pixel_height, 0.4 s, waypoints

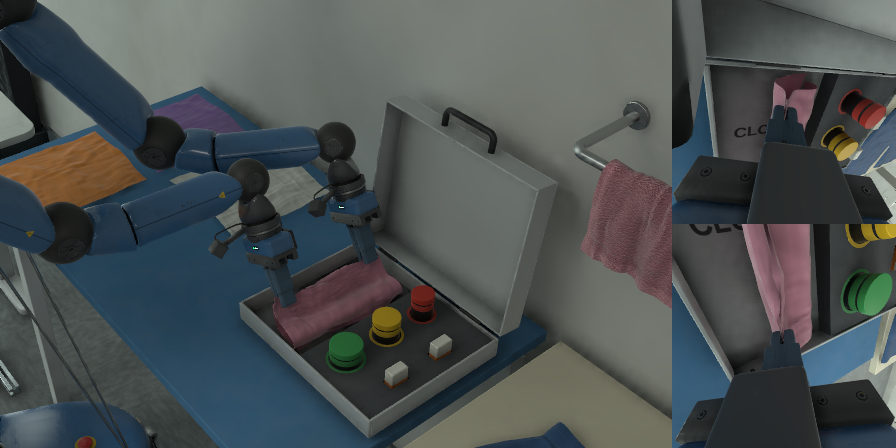R -85 1126 1245, 28 90 -34, 56 -44 -70, 3. L 63 1126 1364, 28 90 -34, 57 -44 -70, 3. Base. Camera 1198, 0 61 79, 100 0 0

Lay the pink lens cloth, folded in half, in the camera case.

R279303046499500499501 L360260046499500499501 B500500500
